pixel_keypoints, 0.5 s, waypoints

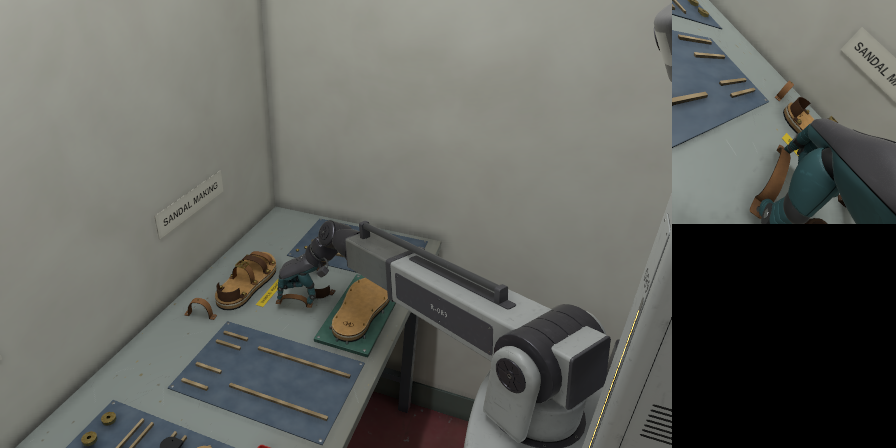R -112 198 1462, 0 86 51, -98 -10 17, 39, tips 15 6 122, 15 89 122, 6 32 76, -8 28 69, -16 30 60. Base. Camera 1758, 0 -86 -51

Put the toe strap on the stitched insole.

R494524504502582503487578504t501518498i501482501m501500495r500500495l500501497 B500500500
